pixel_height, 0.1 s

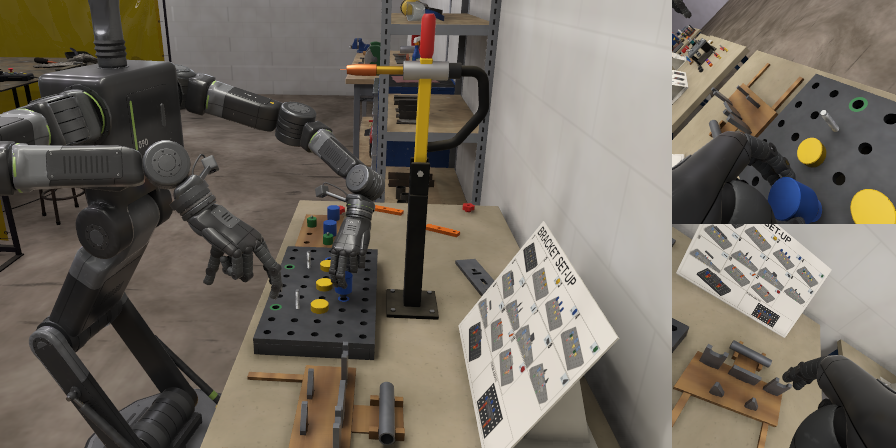R -153 449 819, 0 100 0, 96 0 -28, 96, tips 15 -12 123, 24 105 124, 6 106 125, -10 40 66, -22 39 60. L 19 614 1149, 0 100 0, 34 0 94, 32, tips 15 -23 124, 24 -71 125, 6 -71 125, -10 -43 56, -22 -42 51. Base. Camera 670, 0 39 92, 100 0 0

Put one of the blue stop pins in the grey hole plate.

R241282222500500500500t500500500i499500500m500500500r500500500l500500500 L343277055499500498485t502479494i499511497m500510497r500501500l500500500
